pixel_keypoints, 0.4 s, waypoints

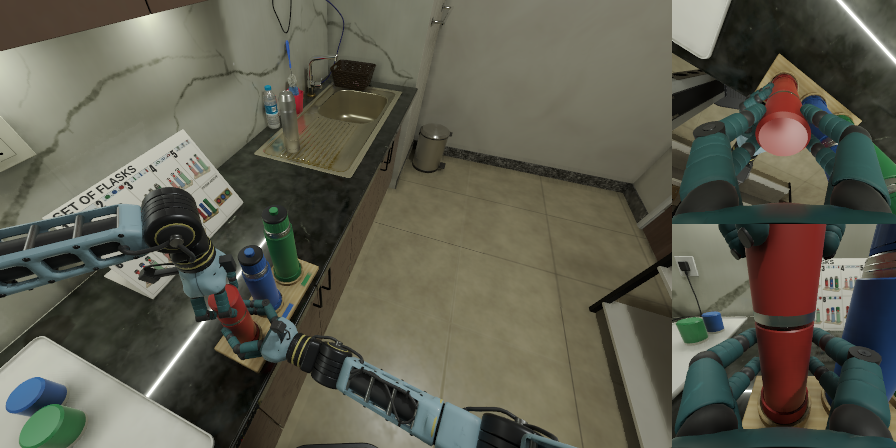R -211 213 594, -92 -29 26, 39 -68 63, 48, tips 19 -31 130, 19 33 131, -19 33 131, -19 -32 131. L -217 144 523, 0 68 74, -20 -72 66, 34, tips 19 24 130, 19 -26 131, -19 -30 131, -19 28 131. Base. Camera 1543, 0 -68 -74

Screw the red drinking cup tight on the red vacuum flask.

R451677500395662508410628492t500523493i500464487m500464487r500535487 L364558501397602484377621518t500492498i500514496m500514497r500484496 B501501500
